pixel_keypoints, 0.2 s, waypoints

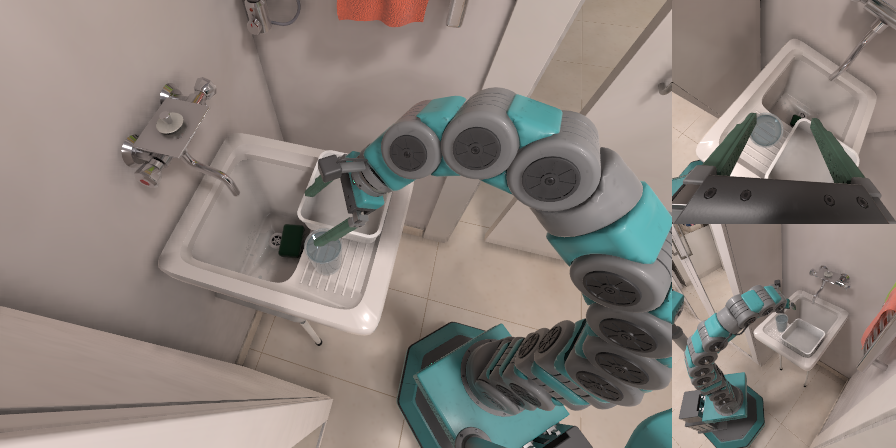R -32 -14 579, -57 37 73, -19 -93 32, 80. Camera 1466, -6 -45 -89

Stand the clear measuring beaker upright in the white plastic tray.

R529467555490554534484479551
